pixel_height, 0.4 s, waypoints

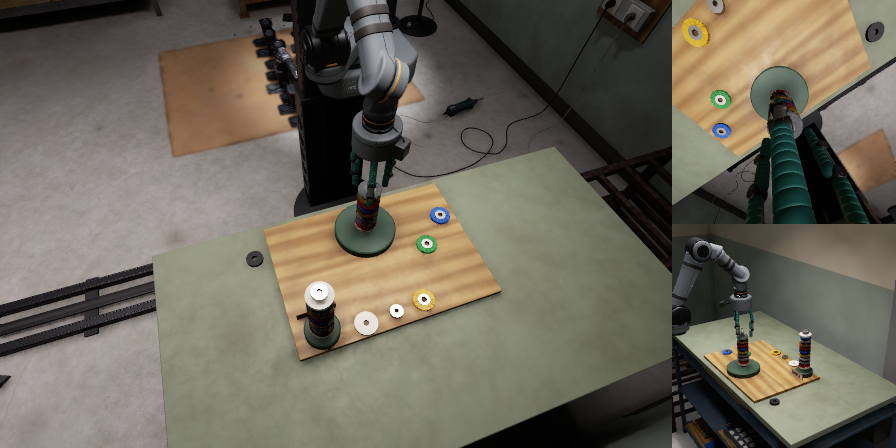R 85 703 578, 0 100 0, -91 0 -42, 67. Base. Camera 914, 0 83 56, 100 0 0

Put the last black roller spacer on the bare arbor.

R367171270500506500488
